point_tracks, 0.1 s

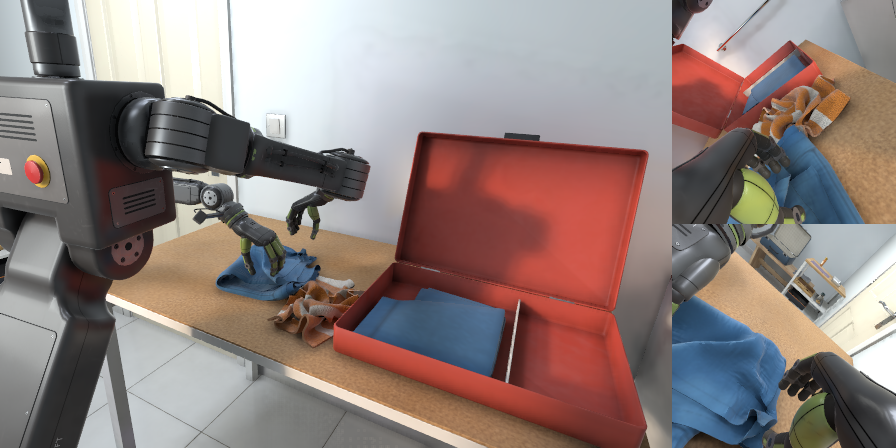R -99 26 1167, -9 93 34, -92 -21 33, 50, tips 15 14 124, 21 79 125, 4 79 125, -13 80 121, -27 82 110. L -186 118 1000, 13 95 27, -93 2 37, 47, tips 15 -15 125, 21 -77 125, 4 -77 125, -13 -77 122, -28 -79 110. Base. Camera 501, 4 -94 -33
0: (304.4, 193.1, 1.126)
1: (312.5, 234.3, 1.156)
2: (291.5, 229.3, 1.179)
3: (0.015, 0.014, 0.124)
4: (0.021, 0.079, 0.125)
5: (0.004, 0.079, 0.125)
6: (-0.013, 0.080, 0.121)
7: (-0.027, 0.082, 0.110)
10: (253.6, 224.5, 0.968)
11: (251.0, 269.1, 1.012)
12: (273.7, 269.6, 0.987)
13: (0.015, -0.015, 0.125)
14: (0.021, -0.077, 0.125)
15: (0.004, -0.077, 0.125)
16: (-0.013, -0.077, 0.122)
17: (-0.028, -0.079, 0.110)
base: (0.000, 0.000, 0.000)

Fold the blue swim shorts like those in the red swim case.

0: (304.4, 193.1, 1.126)
1: (312.6, 234.4, 1.156)
2: (291.5, 229.3, 1.179)
4: (0.021, 0.078, 0.125)
5: (0.004, 0.078, 0.125)
6: (-0.013, 0.079, 0.121)
7: (-0.027, 0.081, 0.109)
10: (260.6, 219.5, 0.981)
11: (253.7, 262.3, 1.028)
12: (276.0, 265.1, 1.005)
13: (0.015, -0.017, 0.124)
15: (0.004, -0.078, 0.125)
